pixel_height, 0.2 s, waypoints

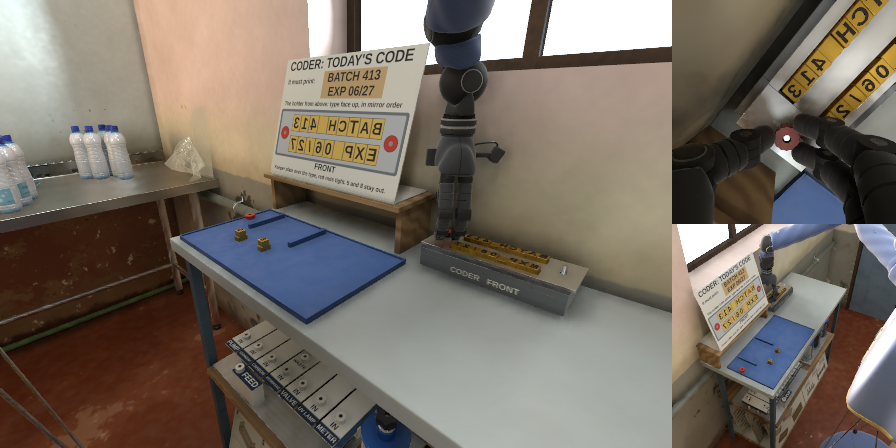R 213 250 614, 0 100 0, -13 0 -99, 15, tips 0 -20 176, 15 18 178, -15 19 178. Base. Camera 320, -1 36 93, 100 2 0

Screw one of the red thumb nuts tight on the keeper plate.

R446226070500537500485t500509497i500494498m500494498
